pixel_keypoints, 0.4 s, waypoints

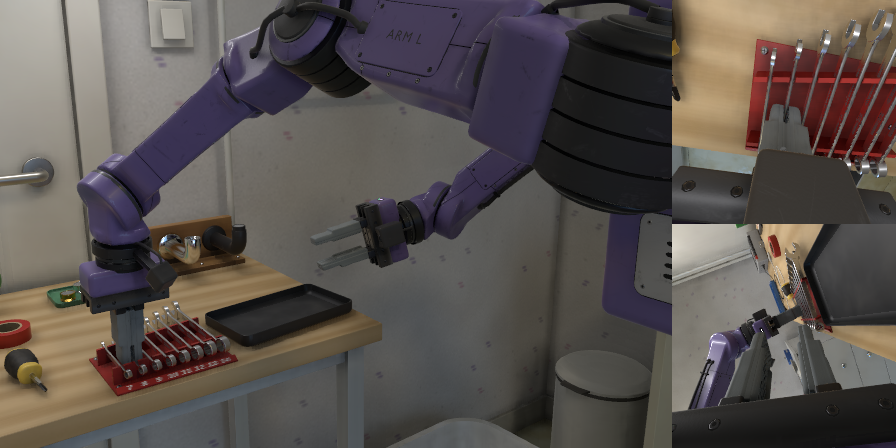R -19 41 993, -92 30 -26, 26 95 19, 28. L -263 162 847, -4 95 31, 82 -15 56, 3. Camera 391, -1 -97 -25

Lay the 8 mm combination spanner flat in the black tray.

R558503500 L287549498301677497286683500
